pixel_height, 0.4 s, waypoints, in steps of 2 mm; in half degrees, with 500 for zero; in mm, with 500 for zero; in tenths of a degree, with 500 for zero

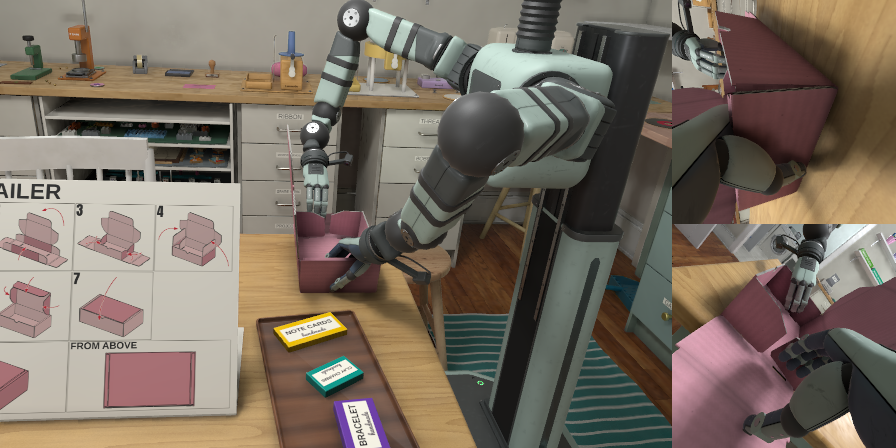R -7 500 1141, 2 96 -28, 6 -28 -96, 62, tips 12 2 104, 18 76 105, 4 76 105, -10 77 102. L 27 514 868, -56 82 -10, 19 1 -98, 4, tips 12 -31 104, 19 -47 104, 4 -49 104, -10 -49 102. Base. Camera 1271, 2 41 91, 100 -6 0

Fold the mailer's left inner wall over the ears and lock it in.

R319200383480500499500t500500500i500500500m500500500r500500500 L333285377499500500496t503475488i497514494m499504498r500505498 B500500500
